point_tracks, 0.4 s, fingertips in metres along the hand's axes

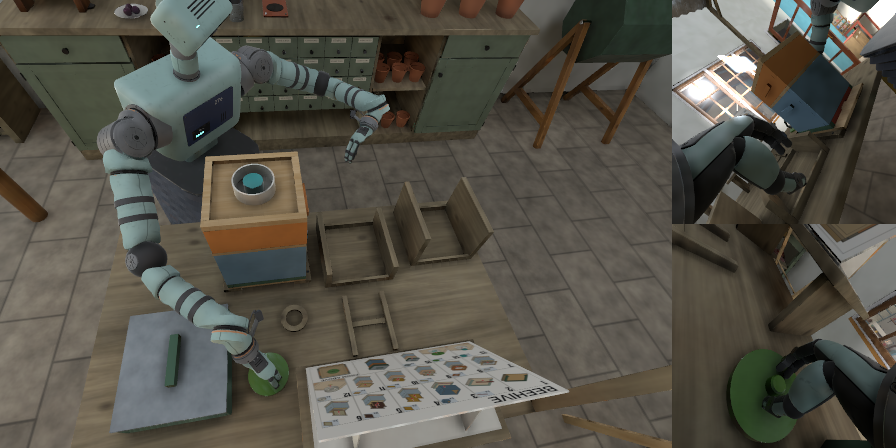R -181 397 879, -8 57 82, 72 60 -34, 35, tips 13 15 104, 20 63 105, 5 64 105. L 52 -230 1149, -27 85 46, 33 -37 87, 37, tips 12 -14 104, 20 -64 105, 5 -64 105. Base. Camera 985, 8 -56 -82
0: (262.9, 361.6, 0.781)
1: (260.5, 363.9, 0.888)
2: (274.1, 379.6, 0.869)
3 thumb: (0.013, 0.015, 0.104)
4 index: (0.020, 0.063, 0.105)
5 middle: (0.005, 0.064, 0.105)
10: (360.4, 123.2, 1.093)
11: (352.2, 155.5, 1.173)
12: (347.5, 158.7, 1.124)
13 thumb: (0.012, -0.014, 0.104)
14 index: (0.020, -0.064, 0.105)
15 middle: (0.005, -0.064, 0.105)
base: (0.000, 0.000, 0.000)

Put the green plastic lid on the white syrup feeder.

0: (263.2, 361.6, 0.781)
1: (261.7, 365.0, 0.887)
2: (273.4, 378.6, 0.871)
3 thumb: (0.013, 0.020, 0.104)
4 index: (0.020, 0.058, 0.105)
5 middle: (0.005, 0.059, 0.105)
10: (360.5, 123.3, 1.094)
11: (352.2, 155.6, 1.174)
12: (347.6, 158.8, 1.124)
13 thumb: (0.013, -0.015, 0.105)
14 index: (0.020, -0.063, 0.105)
